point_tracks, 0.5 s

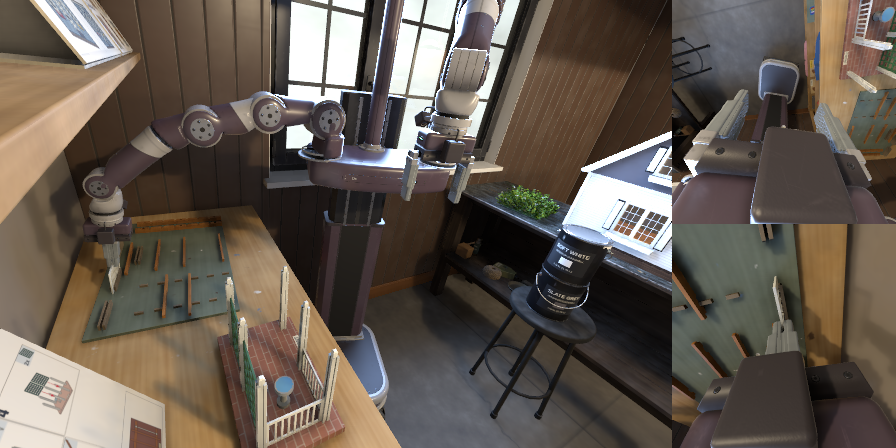R -606 100 817, -20 89 42, -90 1 -44, 2. L 192 -60 609, -11 88 46, -98 -3 -17, 94. Base. Camera 1448, 11 -88 -46
0: (107.0, 220.4, 0.767)
1: (117.2, 259.4, 0.822)
2: (107.2, 259.9, 0.812)
10: (446.2, 132.8, 0.553)
11: (403.0, 191.8, 0.599)
12: (455.4, 194.6, 0.618)
base: (0.000, 0.000, 0.000)

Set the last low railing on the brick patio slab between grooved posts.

0: (111.9, 207.8, 0.741)
1: (121.8, 249.0, 0.796)
2: (112.4, 249.8, 0.785)
10: (446.0, 132.7, 0.553)
11: (402.8, 191.7, 0.599)
12: (455.2, 194.5, 0.618)
